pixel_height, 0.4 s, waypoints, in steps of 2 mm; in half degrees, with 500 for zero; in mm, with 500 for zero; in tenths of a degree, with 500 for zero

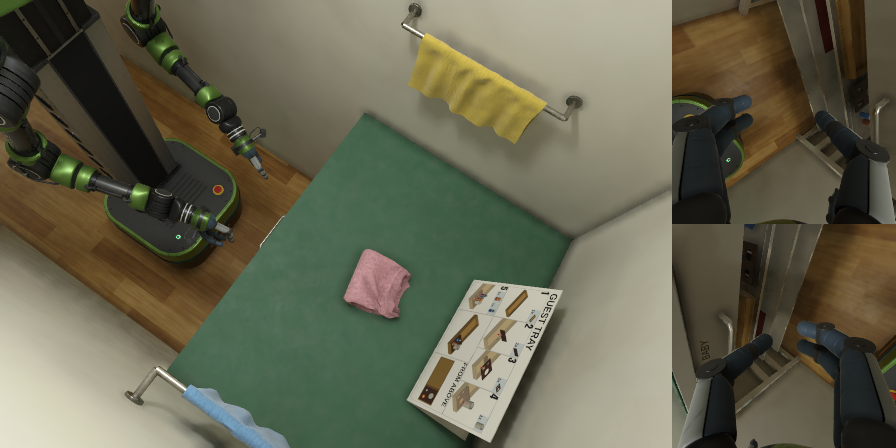R -233 1452 449, 56 78 -28, -79 60 8, 26, tips 0 -21 144, 12 23 145, -12 21 146. L -136 1448 711, 39 88 -25, 40 -41 -82, 69, tips 0 44 146, 12 -43 147, -12 -42 147. Base. Camera 2170, 8 94 33, 100 -9 0

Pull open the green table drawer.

R261223368505517452506t500496502i500501501m500503501 L259167361500500500501t500500500m500499500 B500500500
